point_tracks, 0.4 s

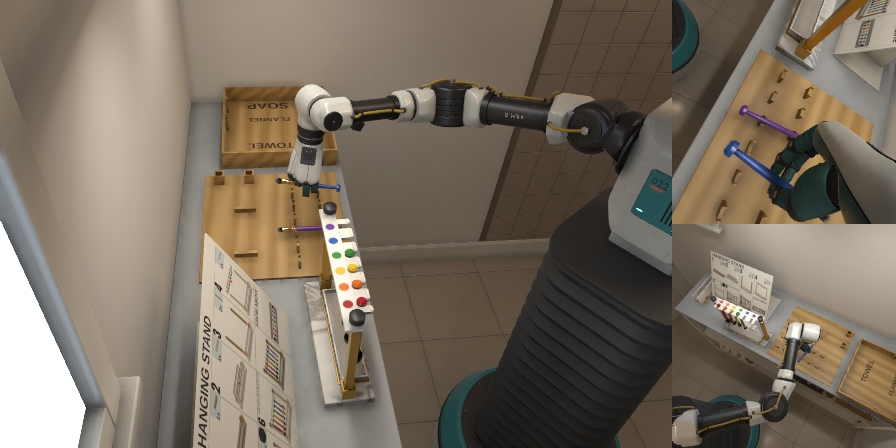R -62 -98 1432, -9 35 93, -12 93 -36, 7, tips 15 35 124, 24 57 125, 7 57 125, -9 40 59, -21 39 53. Base. Camera 1016, 6 -73 -68
0: (312.4, 161.2, 1.320)
1: (310.5, 178.2, 1.437)
2: (309.1, 188.1, 1.427)
3: (0.015, 0.035, 0.124)
4: (0.024, 0.057, 0.125)
5: (0.007, 0.057, 0.125)
6: (-0.009, 0.040, 0.059)
7: (-0.021, 0.039, 0.053)
base: (0.000, 0.000, 0.000)

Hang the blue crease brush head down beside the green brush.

0: (314.1, 178.5, 1.262)
1: (319.3, 187.3, 1.381)
2: (314.4, 194.1, 1.379)
3: (0.016, 0.047, 0.121)
4: (0.022, 0.053, 0.123)
5: (0.006, 0.052, 0.123)
6: (-0.010, 0.041, 0.057)
7: (-0.021, 0.040, 0.052)
